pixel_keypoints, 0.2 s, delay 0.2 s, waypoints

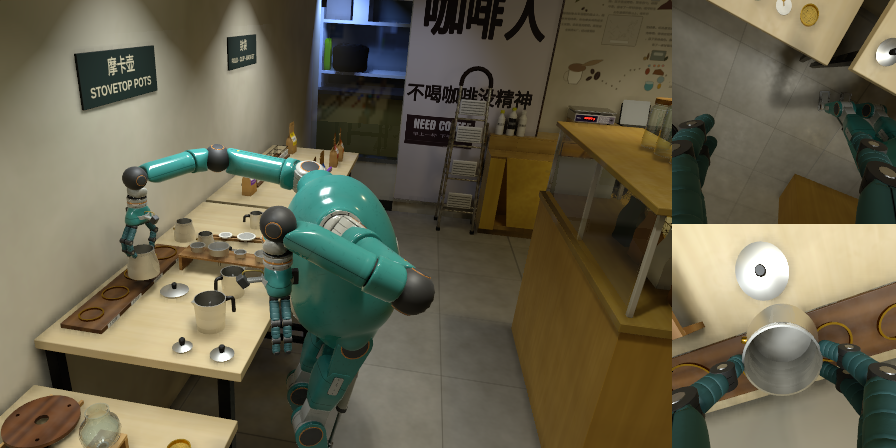R -624 78 1624, -6 93 37, -43 31 -85, 67, tips 0 -45 145, 12 39 146, -12 40 147. L -124 216 1073, -5 92 38, -23 -38 89, 126, tips 0 75 145, 12 -74 147, -12 -74 147. Base. Camera 1734, 5 -92 -39

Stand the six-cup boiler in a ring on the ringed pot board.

R309466555320510549304521559t500518498i500486498m500485498 L441576500
